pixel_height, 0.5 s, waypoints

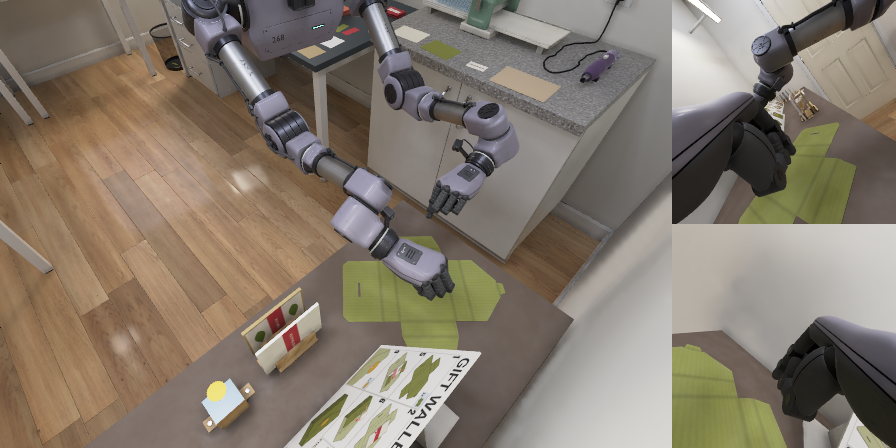R 195 651 351, 46 84 -29, 71 -54 -45, 0, tips 21 44 81, 20 47 124, 5 43 74, -11 40 66, -27 38 60. L 211 652 547, -39 85 -36, 62 53 58, 0, tips 21 -44 80, 20 -47 124, 5 -43 74, -11 -40 66, -27 -38 60. Base. Camera 765, -1 78 63, 100 2 0

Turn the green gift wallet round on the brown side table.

R435301064500500500500t500500500i500501500m500500500r500500500l500500500 L428227063t500500500i500500501m500500500r500500500l500500500
